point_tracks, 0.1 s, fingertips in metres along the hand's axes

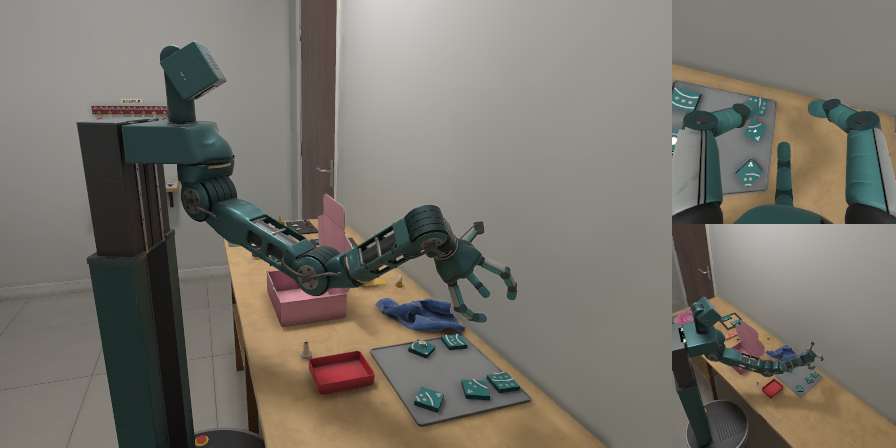R 315 155 867, 67 72 18, 0 25 -97, 66, tips 0 -42 152, 35 20 152, -35 20 152. Base. Camera 1420, 2 -96 -29
0: (453.7, 257.6, 0.845)
1: (483.2, 290.9, 0.908)
2: (497.9, 308.6, 0.825)
3 thumb: (0.000, -0.042, 0.152)
4 index: (0.035, 0.020, 0.152)
5 middle: (-0.035, 0.020, 0.152)
base: (0.000, 0.000, 0.000)

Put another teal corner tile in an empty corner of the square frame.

0: (453.2, 287.4, 0.862)
1: (479.1, 321.2, 0.925)
2: (498.4, 336.8, 0.841)
4 index: (0.036, 0.020, 0.152)
5 middle: (-0.036, 0.020, 0.153)
